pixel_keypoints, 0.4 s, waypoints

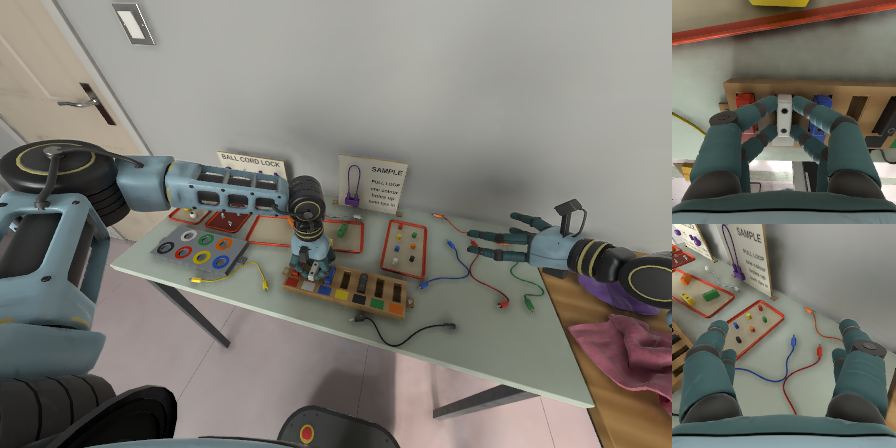R 351 19 491, -37 -24 90, 91 -29 29, 112, tips 19 -66 131, 19 66 131, -19 66 131, -19 -66 131. L -56 112 564, 0 71 70, 97 18 -18, 11, tips 19 14 130, 19 -13 130, -19 -14 131, -19 13 131. Base. Camera 515, 0 -70 -71

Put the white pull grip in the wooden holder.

R729540501t500500500i500500500m500500500r500500500 L473518504484568502470563504t500504500i500495500m500496500r500504500 B500500500
